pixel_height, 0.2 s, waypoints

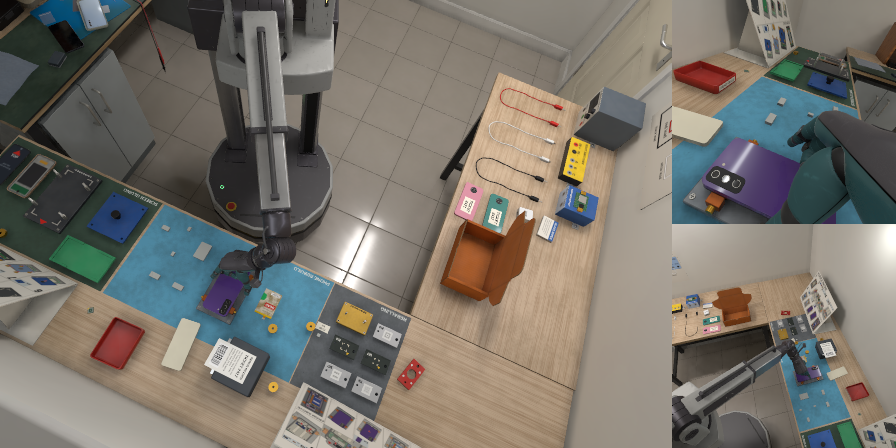R -175 1208 327, -17 91 -37, -91 0 41, 61, tips 15 -7 122, 16 101 119, 6 37 87, -9 31 78, -19 32 71. Base. Camera 1272, 10 91 40, 99 -11 0

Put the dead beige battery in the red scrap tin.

R235286064501500498487t500511500i500491503r500500500l501501500 B500500500
